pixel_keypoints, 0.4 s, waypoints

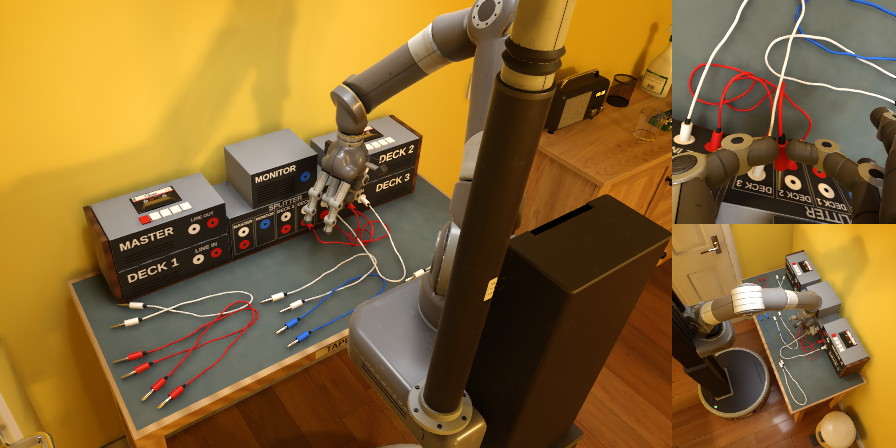R 17 -44 1422, -8 80 59, -62 42 -66, 5, tips 0 -17 157, 30 95 176, 0 12 160, -30 94 176. Camera 996, 4 -78 -63

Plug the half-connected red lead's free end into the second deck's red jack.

R533380517530443514525445519t500511493i500499500m500481488r500499501
